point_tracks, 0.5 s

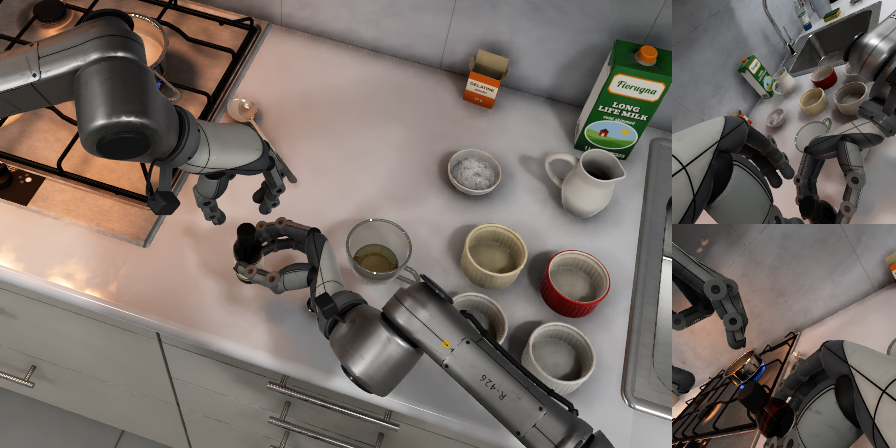R -111 37 1010, -92 -10 38, 31 -78 55, 31, tips 15 27 134, 25 73 135, 6 74 135, -11 72 131. L -114 -19 927, -6 55 83, -88 37 -31, 39, tips 14 -23 134, 25 -78 135, 7 -78 135, -10 -44 71. Camera 1867, 6 -56 -82
0: (335.1, 261.6, 0.965)
1: (243.4, 266.5, 0.996)
2: (257.6, 235.7, 1.024)
3: (0.015, 0.027, 0.134)
4: (0.025, 0.073, 0.135)
5: (0.006, 0.074, 0.135)
6: (-0.011, 0.072, 0.131)
10: (234.8, 142.8, 0.827)
11: (217.1, 215.7, 0.918)
12: (262.2, 198.0, 0.936)
13: (0.014, -0.023, 0.134)
14: (0.025, -0.078, 0.135)
15: (0.007, -0.078, 0.135)
16: (-0.010, -0.044, 0.071)

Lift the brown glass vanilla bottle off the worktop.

0: (335.0, 261.4, 0.965)
1: (245.5, 261.8, 1.000)
2: (255.6, 239.9, 1.020)
3: (0.016, 0.060, 0.123)
4: (0.023, 0.055, 0.129)
5: (0.006, 0.064, 0.132)
6: (-0.011, 0.068, 0.129)
10: (236.4, 143.5, 0.828)
11: (218.1, 217.1, 0.918)
12: (263.2, 199.8, 0.936)
14: (0.025, -0.079, 0.136)
15: (0.007, -0.079, 0.136)
